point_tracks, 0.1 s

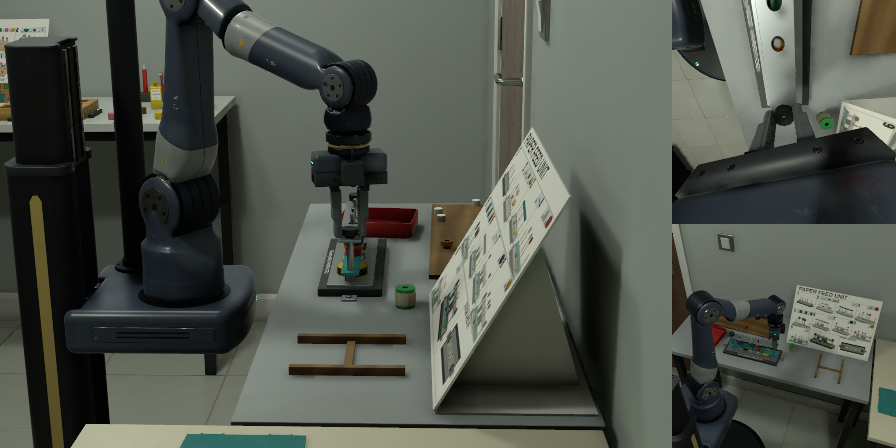R 21 7 1734, 2 97 26, 99 -5 14, 26. Base. Camera 570, -2 -96 -27
0: (347.8, 151.4, 1.703)
1: (334.0, 228.3, 1.731)
2: (363.6, 226.7, 1.737)
base: (0.000, 0.000, 0.000)

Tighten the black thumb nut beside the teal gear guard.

0: (347.7, 151.4, 1.704)
1: (329.0, 228.5, 1.731)
2: (368.2, 226.5, 1.739)
